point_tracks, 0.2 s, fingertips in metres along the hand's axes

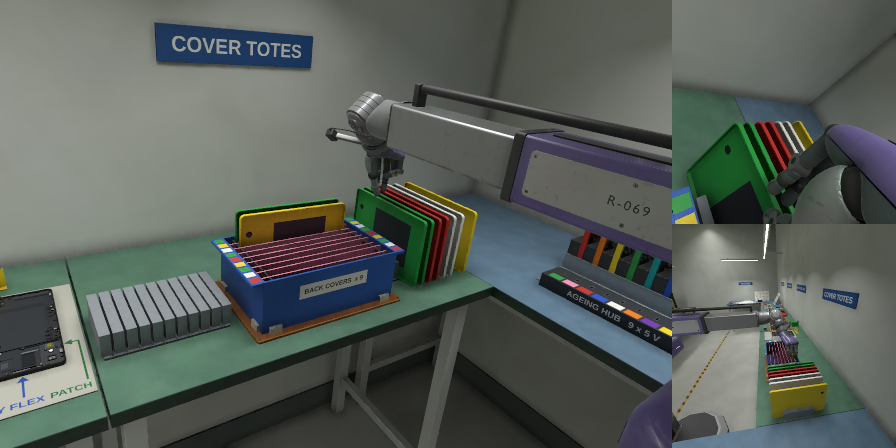R 100 -84 1093, 3 89 45, 40 -42 81, 10, tips 15 35 122, 24 60 122, 6 60 123, -8 31 78, -18 32 70. Base. Camera 539, 9 -92 -38
0: (378.0, 137.1, 1.039)
1: (375.4, 189.4, 1.081)
2: (379.5, 184.8, 1.105)
3 thumb: (0.015, 0.035, 0.122)
4 index: (0.024, 0.060, 0.122)
5 middle: (0.006, 0.060, 0.123)
6 ring: (-0.008, 0.031, 0.078)
7 little: (-0.018, 0.032, 0.070)
base: (0.000, 0.000, 0.000)

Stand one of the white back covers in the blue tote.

0: (398.0, 136.0, 1.074)
1: (394.2, 187.2, 1.110)
2: (400.7, 183.9, 1.131)
3 thumb: (0.015, 0.036, 0.122)
4 index: (0.024, 0.061, 0.122)
6 ring: (-0.008, 0.031, 0.077)
7 little: (-0.018, 0.033, 0.070)
